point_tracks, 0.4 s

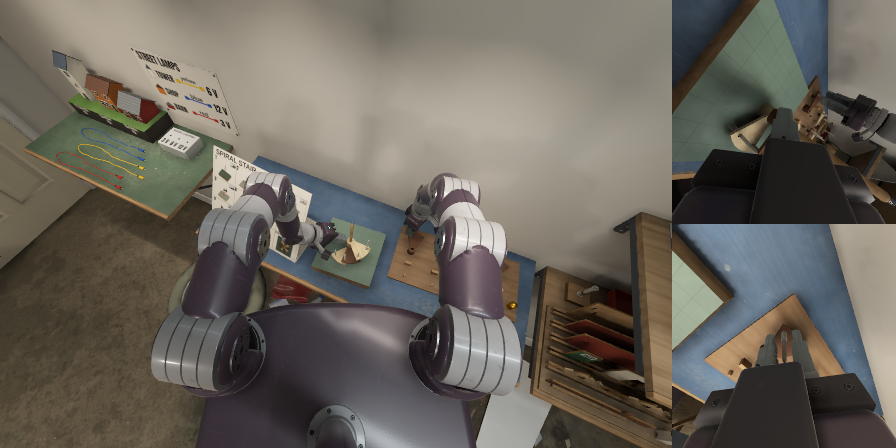R 287 23 1071, 0 50 87, 72 -60 35, 24. L 24 52 1014, 70 12 70, 63 -57 -53, 0. Base. Camera 1007, 0 -50 -87
0: (419.4, 212.1, 0.967)
1: (407.5, 232.7, 1.064)
2: (414.7, 225.6, 1.079)
10: (316.4, 234.4, 0.930)
11: (343.4, 236.0, 1.009)
12: (339.8, 239.0, 1.020)
base: (0.000, 0.000, 0.000)

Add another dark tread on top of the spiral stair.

0: (419.7, 212.2, 0.967)
1: (409.7, 230.8, 1.067)
2: (413.0, 227.6, 1.074)
10: (316.6, 234.4, 0.930)
11: (343.6, 236.1, 1.009)
12: (340.0, 239.2, 1.020)
